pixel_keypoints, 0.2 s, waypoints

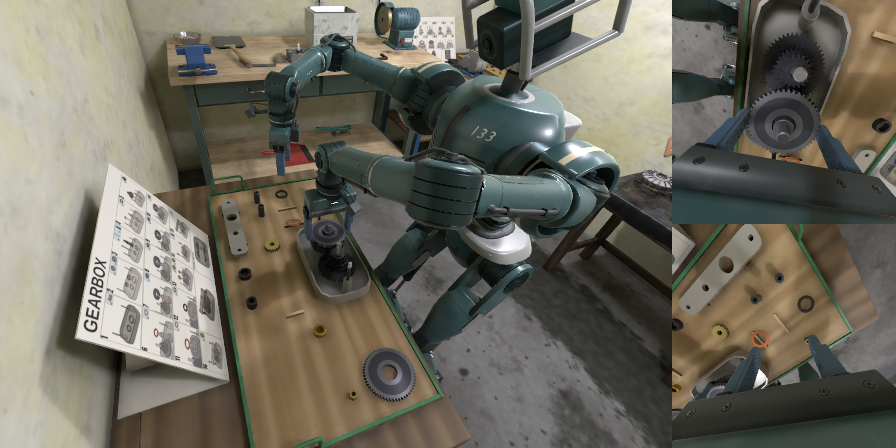R -144 -166 914, -7 74 67, 7 -67 74, 66. L -19 15 822, -6 73 68, -93 20 -31, 92. Base. Camera 676, 7 -73 -68

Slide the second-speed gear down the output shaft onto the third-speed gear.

R445348499444422499450397499 L494450501472515502510502499 B500500500
